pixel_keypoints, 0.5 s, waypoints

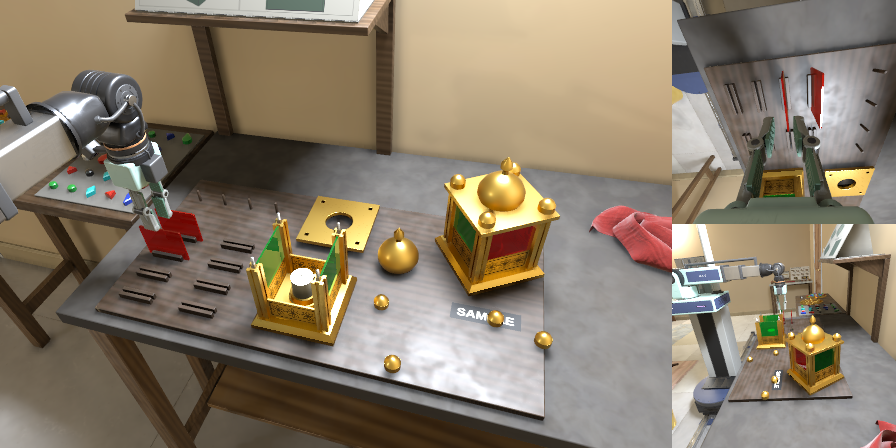R -315 -14 846, 6 74 67, 37 -64 68, 24. Camera 659, -6 -74 -67

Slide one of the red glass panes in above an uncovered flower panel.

R295410516311503515326480515
